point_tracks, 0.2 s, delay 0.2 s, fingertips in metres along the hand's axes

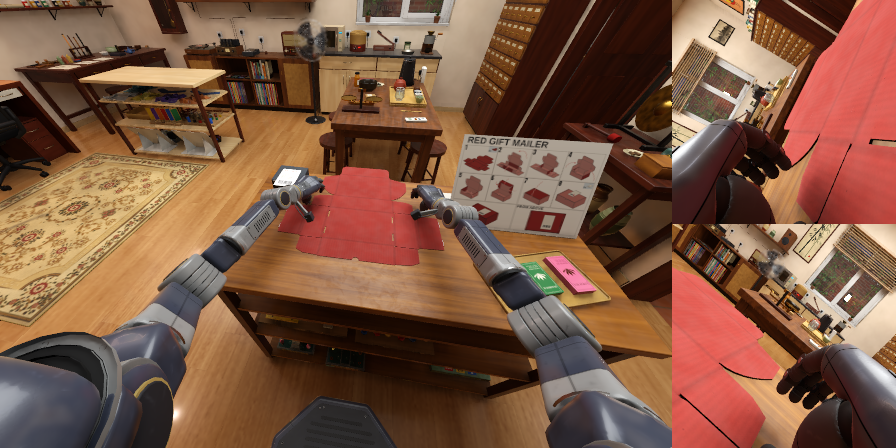R 299 -73 834, -5 25 97, -10 -96 25, 48, tips 14 17 124, 21 80 125, 4 80 125, -12 80 122, -27 82 109. L -85 -110 873, 2 18 98, -65 75 -12, 49, tips 13 -16 124, 21 -80 125, 4 -80 125, -12 -80 122, -27 -82 109. Base. Camera 1393, 0 -70 -71
0: (429.9, 190.6, 0.719)
1: (416.9, 212.0, 0.826)
2: (413.5, 194.9, 0.843)
3 thumb: (0.014, 0.017, 0.124)
4 index: (0.021, 0.080, 0.125)
5 middle: (0.004, 0.080, 0.125)
6 ring: (-0.012, 0.080, 0.122)
7 little: (-0.027, 0.082, 0.109)
10: (308.8, 184.1, 0.755)
11: (307.2, 201.3, 0.869)
12: (318.9, 188.5, 0.877)
13 thumb: (0.013, -0.016, 0.124)
14 index: (0.021, -0.080, 0.125)
15 middle: (0.004, -0.080, 0.125)
16 ring: (-0.012, -0.080, 0.122)
17 little: (-0.027, -0.082, 0.109)
base: (0.000, 0.000, 0.000)

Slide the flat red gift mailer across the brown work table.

0: (434.6, 204.3, 0.674)
1: (419.9, 225.5, 0.781)
2: (416.0, 206.2, 0.799)
3 thumb: (0.016, 0.013, 0.124)
6 ring: (-0.012, 0.081, 0.122)
10: (306.5, 197.5, 0.708)
11: (304.9, 214.4, 0.822)
12: (317.7, 200.0, 0.831)
13 thumb: (0.016, -0.013, 0.125)
